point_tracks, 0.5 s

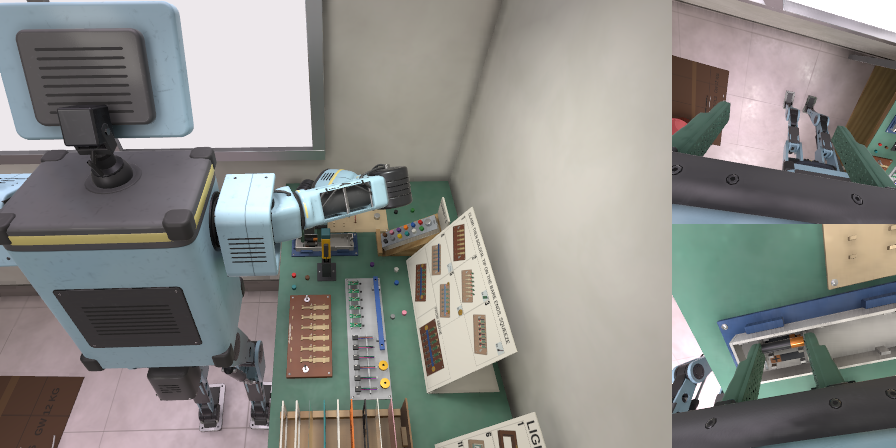R -83 46 1405, 2 63 78, 100 -4 1, 44. L -695 -324 1133, 0 63 77, 100 -3 2, 110. Base. Camera 1146, 0 -64 -77
0: (307.6, 213.6, 1.312)
1: (300.4, 237.4, 1.405)
2: (319.6, 236.7, 1.406)
10: (51.0, 59.5, 1.040)
11: (98.9, 100.9, 1.134)
12: (49.6, 101.9, 1.131)
base: (0.000, 0.000, 0.000)

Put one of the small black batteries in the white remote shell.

0: (308.3, 213.6, 1.312)
1: (298.2, 237.4, 1.405)
2: (322.0, 236.7, 1.406)
